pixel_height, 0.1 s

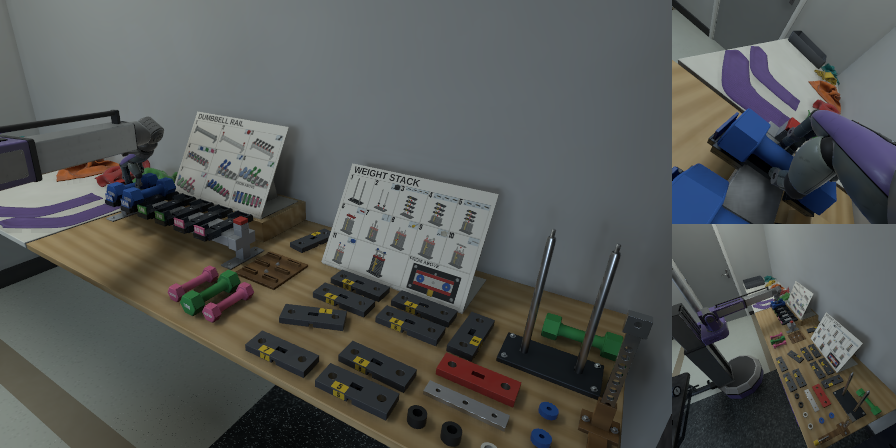R -672 511 1405, 0 100 -2, -84 1 54, 21, tips 15 28 122, 24 64 123, 6 64 123, -8 29 65, -17 31 56. Base. Camera 630, 1 41 91, 100 -2 0

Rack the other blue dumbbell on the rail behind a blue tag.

R133185123500500500485t504528488i498485496m499487495r500500499l500500501 B500500500
